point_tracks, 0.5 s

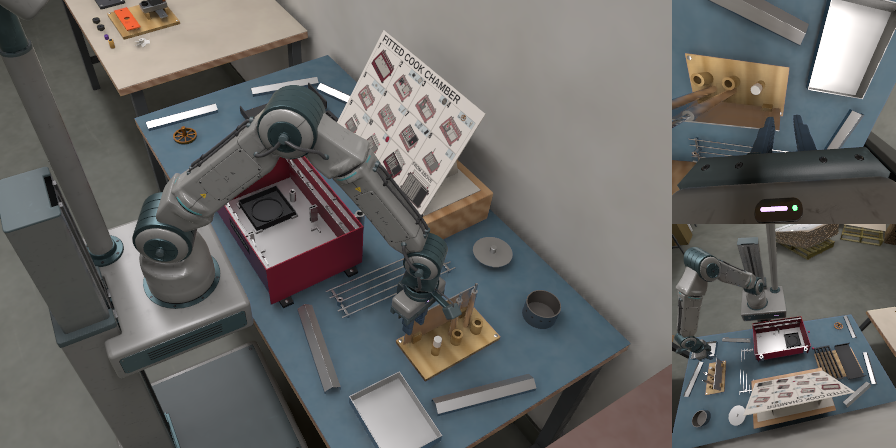R 164 210 1320, -1 68 74, -73 50 -46, 27. Base. Camera 1252, 0 -68 -74
0: (418.6, 288.6, 1.232)
1: (420.0, 316.3, 1.331)
2: (405.1, 328.9, 1.310)
base: (0.000, 0.000, 0.000)

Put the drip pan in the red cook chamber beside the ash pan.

0: (427.1, 350.5, 1.193)
1: (429.8, 376.5, 1.289)
2: (411.0, 386.5, 1.273)
